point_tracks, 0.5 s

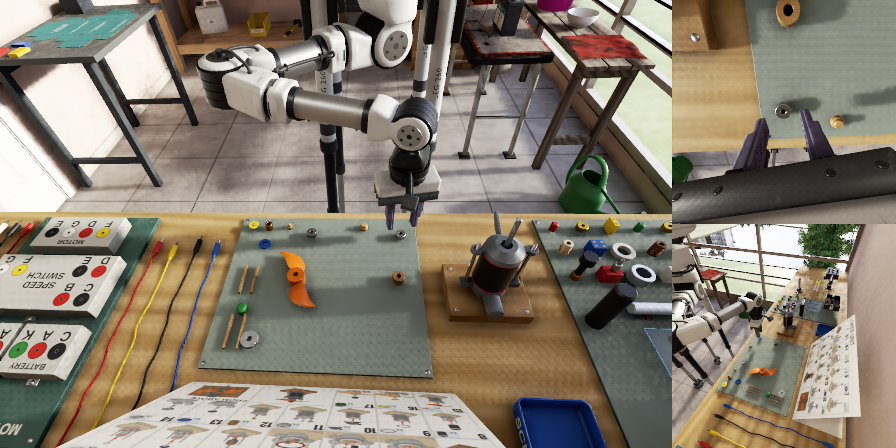R 134 -6 711, 5 67 74, -99 12 -4, 38. Base. Camera 582, -6 -67 -74
0: (406.5, 174.6, 0.622)
1: (414.9, 218.4, 0.712)
2: (386.7, 221.9, 0.710)
base: (0.000, 0.000, 0.000)

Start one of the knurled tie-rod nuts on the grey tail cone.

0: (405.0, 187.6, 0.647)
1: (413.2, 228.3, 0.736)
2: (386.0, 231.7, 0.734)
